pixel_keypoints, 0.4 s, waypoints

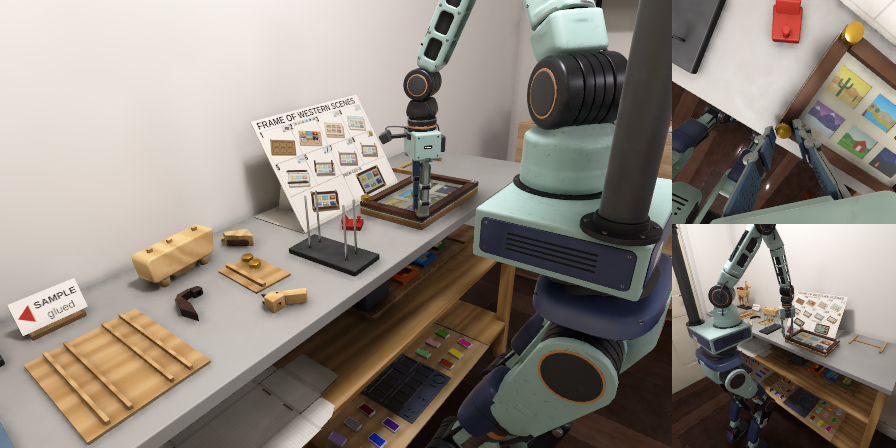R 203 -47 1076, 6 91 41, -13 -40 91, 33. Base. Camera 477, -6 -91 -41

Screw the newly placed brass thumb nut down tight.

R584398500593472512573467489 B500500500
